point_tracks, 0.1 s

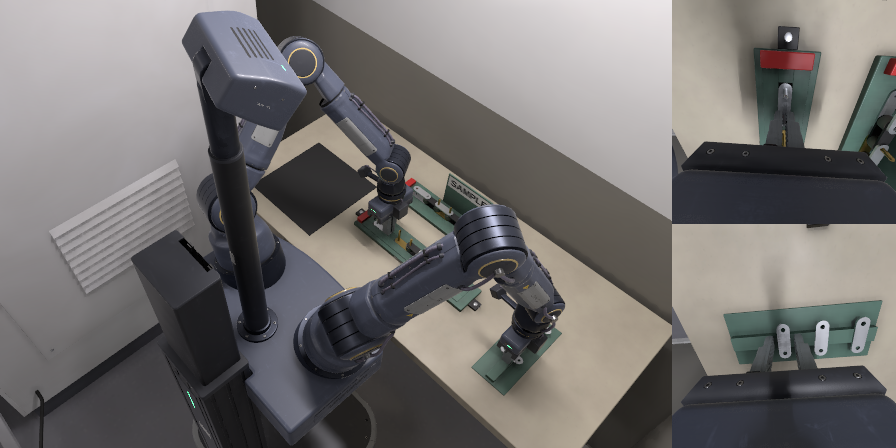R 389 283 1315, -1 62 78, 73 -53 43, 29. L 134 10 1521, 2 66 75, 75 -51 42, 4. Base. Camera 1225, 1 -62 -78
0: (525.9, 324.9, 1.221)
1: (504.9, 358.3, 1.304)
2: (518.2, 344.5, 1.325)
10: (390.1, 194.4, 1.430)
11: (391.1, 224.6, 1.526)
12: (384.3, 229.5, 1.516)
base: (0.000, 0.000, 0.000)

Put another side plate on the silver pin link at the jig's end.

0: (526.0, 324.9, 1.221)
1: (509.0, 354.2, 1.311)
2: (514.4, 348.5, 1.319)
10: (390.6, 194.5, 1.431)
11: (394.5, 222.8, 1.530)
12: (382.6, 231.3, 1.513)
